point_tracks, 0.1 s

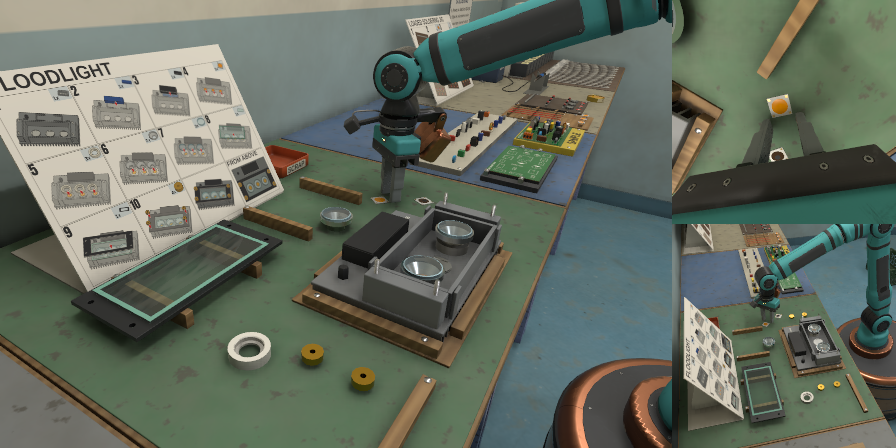R 107 -64 922, -4 88 47, -31 -45 84, 33. Camera 388, 4 -88 -47
0: (395.6, 130.8, 0.866)
1: (395.4, 196.0, 0.899)
2: (384.3, 185.2, 0.944)

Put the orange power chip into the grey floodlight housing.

0: (395.4, 133.9, 0.868)
1: (395.1, 198.8, 0.901)
2: (384.1, 187.9, 0.946)
